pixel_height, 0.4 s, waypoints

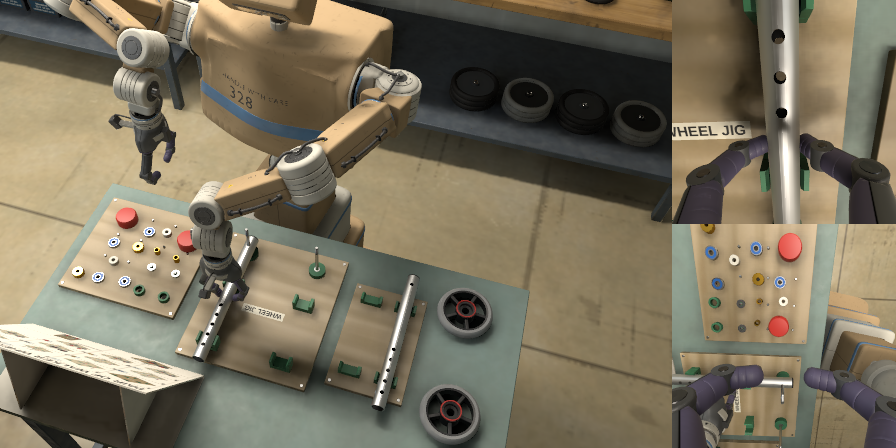R -361 1087 939, 0 100 0, 29 0 96, 32, tips 0 -25 130, 0 24 131. L -233 1313 761, 0 100 0, -96 0 28, 21, tips 0 19 145, 0 -19 146. Base. Camera 1344, 1 81 59, 100 -1 0

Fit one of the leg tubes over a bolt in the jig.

R162168256500500500499t500500500i500500500 L226294030500500500513t500510500i500491500 B500500500
